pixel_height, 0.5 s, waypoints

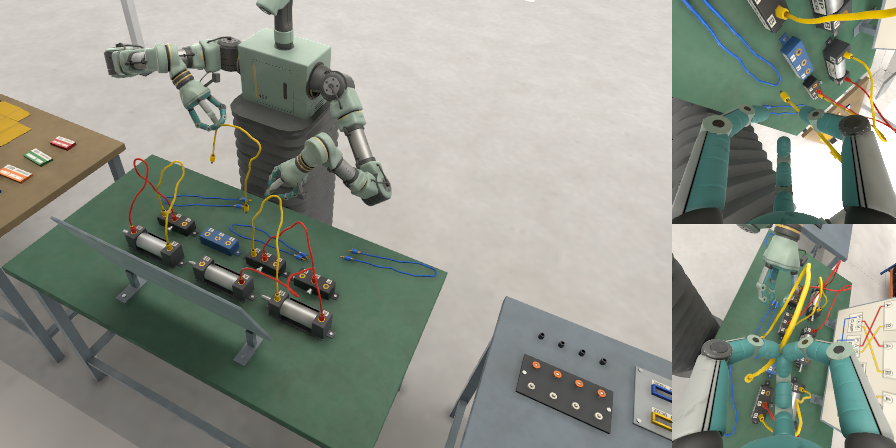R -308 815 1188, 60 71 -37, -52 0 -85, 1, tips 0 -14 133, 6 3 134, -5 2 133. L -144 1004 1124, -61 79 7, -49 -31 -82, 41, tips 0 29 147, 25 -14 147, -24 -14 147. Base. Camera 1234, 4 71 70, 100 -6 0

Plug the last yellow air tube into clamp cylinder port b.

R218126419500500500499t500505497i493497495m506497495 L273190230500500500499t500500500i501500500m500501500 B500500500
